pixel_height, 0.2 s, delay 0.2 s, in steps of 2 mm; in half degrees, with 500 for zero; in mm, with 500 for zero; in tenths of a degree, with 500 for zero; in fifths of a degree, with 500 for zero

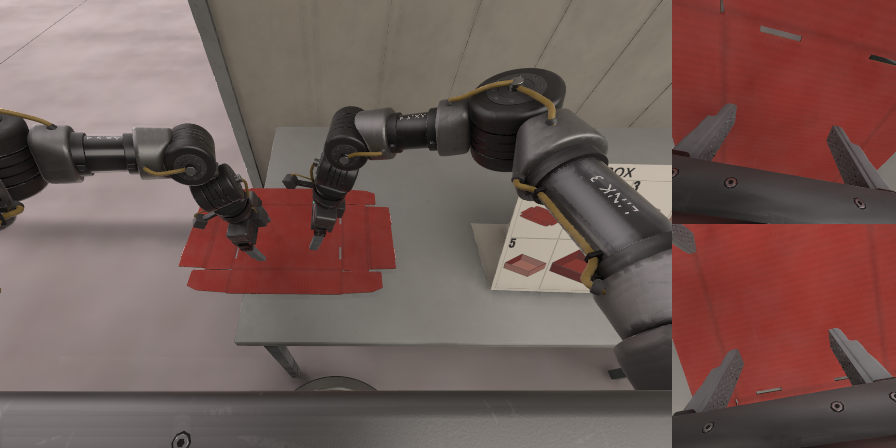R -51 590 401, -26 97 0, 0 0 100, 90. L -180 601 381, 19 98 10, 0 -10 99, 95. Base. Head 0 55. Camera 1446, 0 82 57, 100 0 0

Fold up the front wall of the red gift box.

R287226417500500500500 L236263426523496517515 B500500500
